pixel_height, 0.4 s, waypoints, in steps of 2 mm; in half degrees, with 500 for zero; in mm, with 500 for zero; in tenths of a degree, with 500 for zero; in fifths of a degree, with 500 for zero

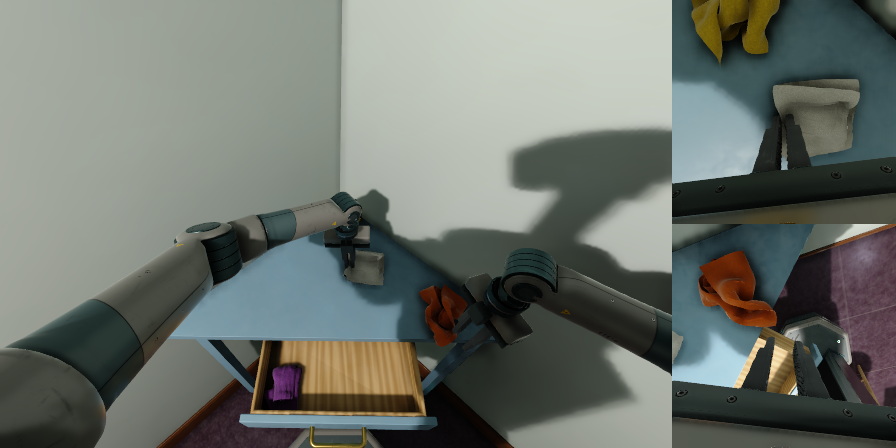R 293 666 240, -8 100 -3, 32 0 -95, 29. L 43 783 519, 9 100 3, 99 -8 -8, 8. Base. Head 0 49. Camera 1598, 0 75 66, 100 0 0

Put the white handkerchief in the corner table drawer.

R463336466 L350262407500500499499 B500500500
